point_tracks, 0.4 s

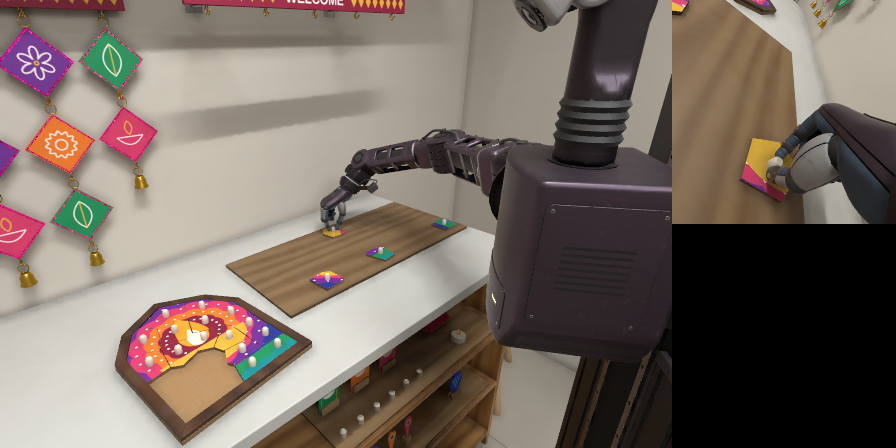R -9 9 1137, -1 92 39, -95 11 -29, 3, tips 12 28 104, 13 50 105, 5 36 62, -8 34 55, -18 33 50. Base. Camera 1255, -3 -91 -40
0: (332.4, 186.0, 1.090)
1: (335.8, 225.6, 1.141)
2: (328.2, 226.5, 1.134)
3: (0.012, 0.028, 0.104)
4: (0.013, 0.050, 0.105)
5: (0.005, 0.036, 0.062)
6: (-0.008, 0.034, 0.055)
7: (-0.018, 0.033, 0.050)
base: (0.000, 0.000, 0.000)

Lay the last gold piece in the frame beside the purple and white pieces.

0: (332.2, 179.5, 1.082)
1: (335.1, 219.7, 1.133)
2: (328.4, 220.5, 1.127)
3: (0.012, 0.030, 0.104)
4: (0.013, 0.048, 0.105)
5: (0.005, 0.036, 0.060)
6: (-0.008, 0.034, 0.053)
7: (-0.018, 0.033, 0.048)
